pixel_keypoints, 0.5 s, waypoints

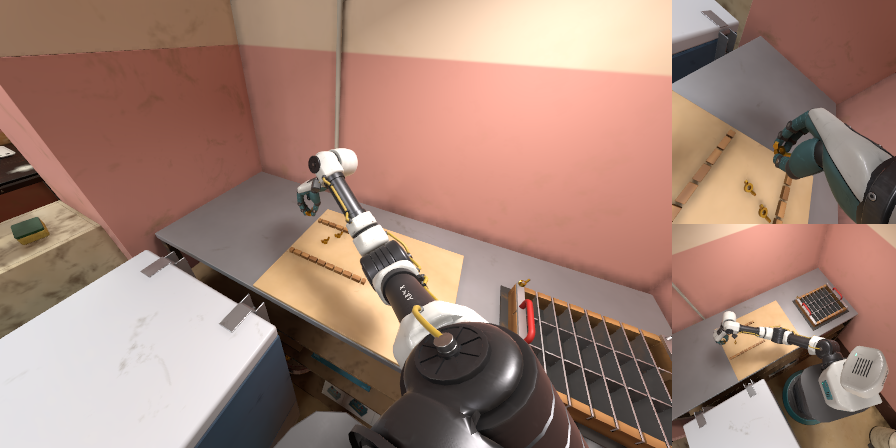R -89 -42 808, -2 77 64, -88 -32 36, 8, tips 15 34 124, 24 57 125, 6 58 125, -10 43 56, -22 41 51. Base. Head -45 38. Camera 629, 2 -77 -64

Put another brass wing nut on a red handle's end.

R472433497475481500472479496t501512496i499494498m500495497r500500500l500500500 B454508401 E502501
